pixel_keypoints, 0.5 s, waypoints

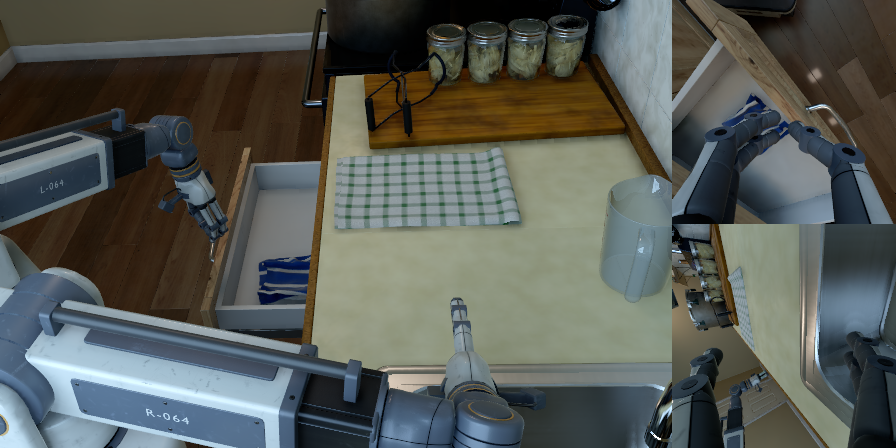R 158 180 909, 7 -11 99, 3 99 11, 126, tips 0 -76 145, 12 73 147, -12 74 146. L -260 15 1487, 22 78 59, -69 -30 66, 8, tips 0 13 146, 12 -12 147, -12 -12 146. Camera 1693, -7 -79 -61

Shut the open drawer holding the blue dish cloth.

R632756500t500501501i500500501m500500500 L326449511344515508357516510t500501500i500500500m500500500
